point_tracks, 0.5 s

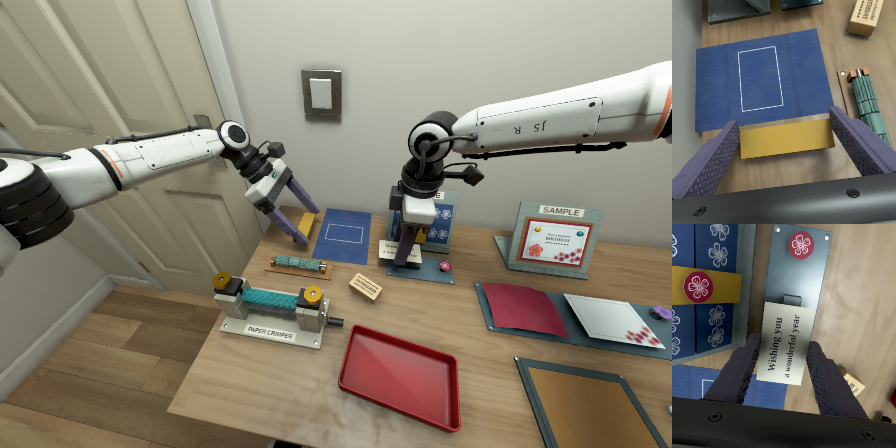R 146 56 514, 0 72 69, -17 68 -71, 54. L -71 0 585, 57 66 49, -18 68 -71, 103. Base. Head 1 44. Camera 454, 0 -72 -69
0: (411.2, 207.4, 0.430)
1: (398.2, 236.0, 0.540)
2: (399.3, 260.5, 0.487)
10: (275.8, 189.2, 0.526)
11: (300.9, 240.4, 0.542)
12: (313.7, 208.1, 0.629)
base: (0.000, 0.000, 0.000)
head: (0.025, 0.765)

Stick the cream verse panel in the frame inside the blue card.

0: (359.2, 193.6, 0.472)
1: (357.0, 222.9, 0.581)
2: (353.9, 243.9, 0.530)
10: (275.7, 189.2, 0.527)
11: (301.1, 239.5, 0.544)
12: (313.3, 208.7, 0.628)
head: (0.023, 0.765)
